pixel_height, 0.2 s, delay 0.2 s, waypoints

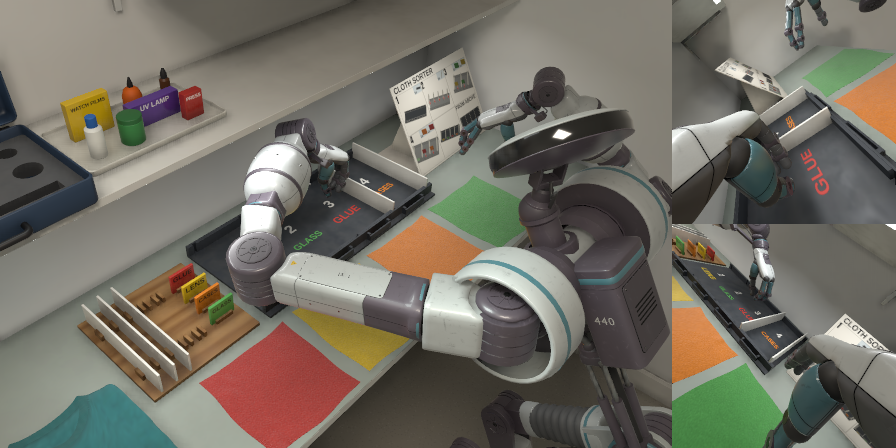R 458 956 1512, 0 100 0, -93 0 36, 119, tips 21 -14 152, 30 130 154, 6 130 155. L 14 1031 1430, 1 100 4, -66 4 -75, 14, tips 21 -41 153, 30 -75 155, 6 -75 155. Base. Camera 1131, 1 63 78, 100 -2 0

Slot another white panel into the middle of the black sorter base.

R488153175500501500500t500500500 L309202101499500499501t499500499i500500500m500501500 B500500500
